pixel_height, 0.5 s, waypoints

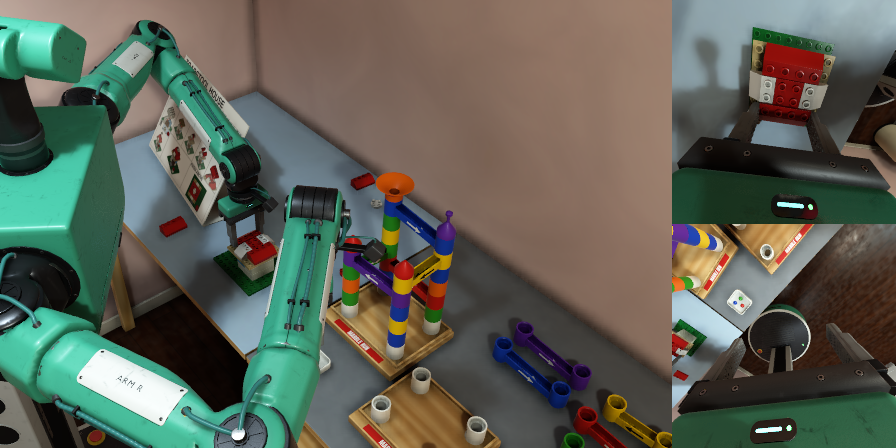R -17 865 790, 0 100 0, 8 0 -100, 110. L -190 1140 1280, 1 100 0, -78 1 -63, 62. Base. Camera 1234, 1 65 76, 100 -2 0

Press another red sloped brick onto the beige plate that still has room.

R316309368500500500500 L246235090499500502490 B500500500
